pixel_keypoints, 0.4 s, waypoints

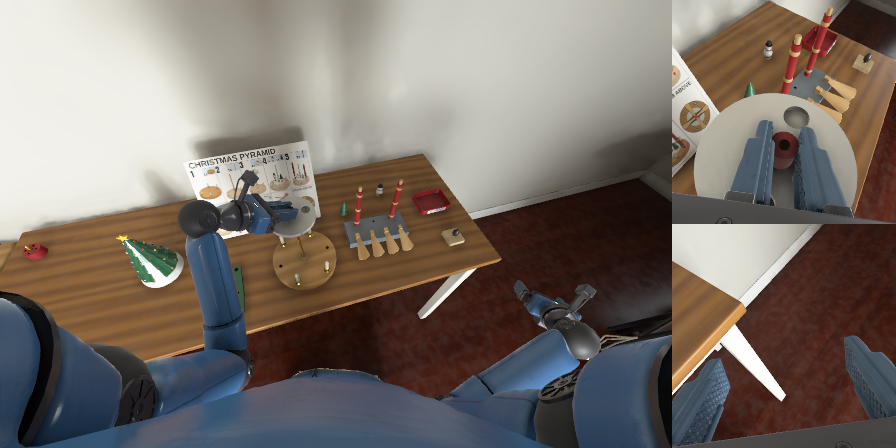R 584 204 731, 38 -16 91, 87 40 -29, 94. L -122 -36 660, 64 -12 76, 65 62 -44, 20. Base. Head 3 54. Camera 826, 0 -58 -81

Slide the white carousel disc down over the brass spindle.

R716633500 L431525696465519678461512663 B500500500
